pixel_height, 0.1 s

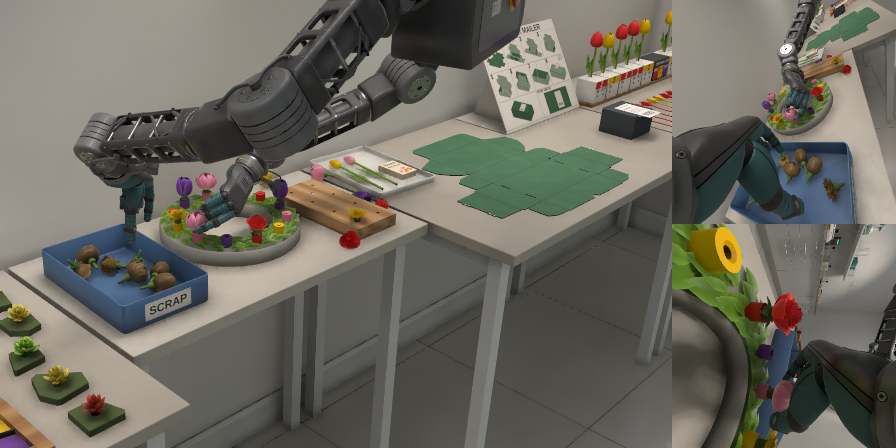R -243 787 1658, -82 56 -16, 19 0 -98, 30, tips 12 15 124, 14 77 126, 6 44 64, -10 43 56. L -322 699 1451, 0 100 1, -13 1 -99, 48, tips 15 -4 124, 15 -89 125, 6 -44 74, -10 -41 66. Base. Camera 866, 2 43 90, 100 -4 0

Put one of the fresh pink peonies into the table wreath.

R199213097500500499517t502490500i501512500m500500505r500497507 L139224166500500500499t500500500i500499501m500500500r500500500 B500500500
